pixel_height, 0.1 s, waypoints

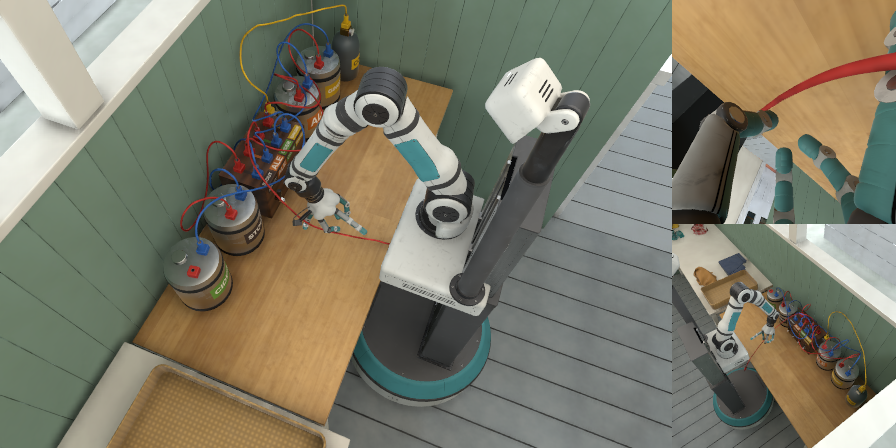R 8 1302 790, 46 88 -6, 33 -11 94, 30, tips 0 -23 147, 113 -36 129, 13 18 147, -13 19 147, -113 -37 129. Base. Camera 1395, 0 86 51, 100 0 0

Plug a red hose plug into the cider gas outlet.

R332235089500460500499t500500500i500500500m500499500r500500500l500500500 B500500500
